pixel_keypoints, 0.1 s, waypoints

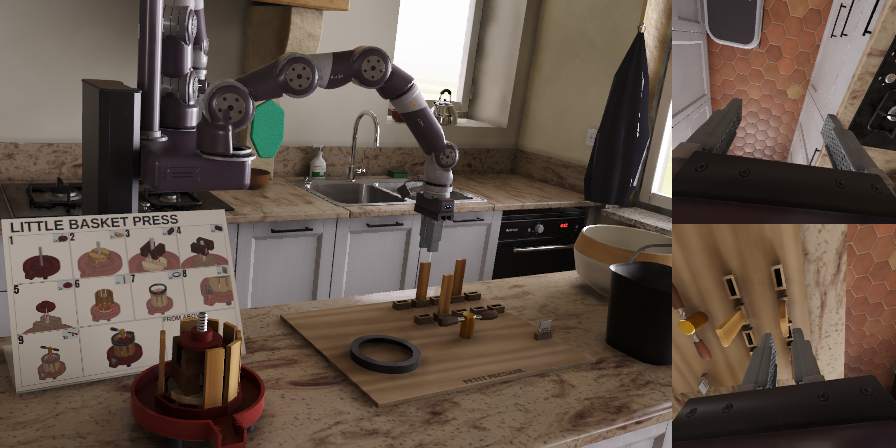R 226 51 1664, -10 96 26, -49 -27 83, 22. L -433 -314 2062, -10 96 26, -50 -27 82, 94. Base. Camera 623, 10 -96 -26

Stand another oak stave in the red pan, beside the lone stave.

R595481506594556506583548506 L358283500 B500500500
